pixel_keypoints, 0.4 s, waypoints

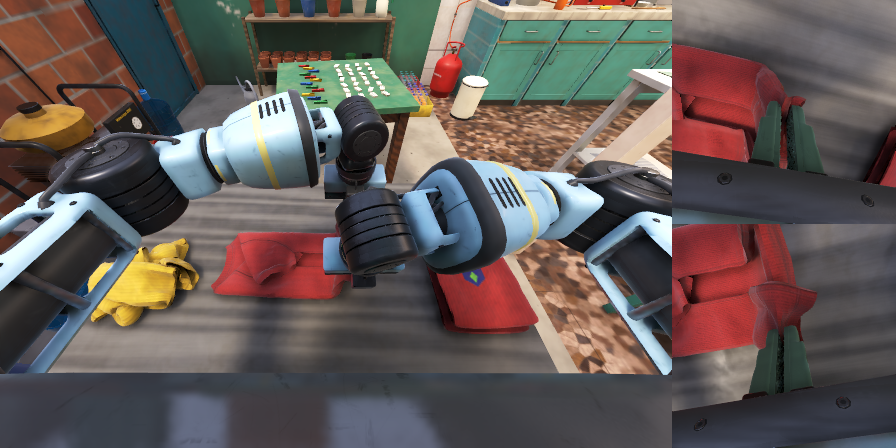R 37 82 423, -1 35 94, 100 -1 1, 3. L 33 -28 508, 0 54 84, 100 -1 1, 8. Base. Head 0 52. Camera 507, 0 -61 -79

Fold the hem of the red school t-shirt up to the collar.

R496530450491556463501556463 L494409459500471467490471467 B500500500
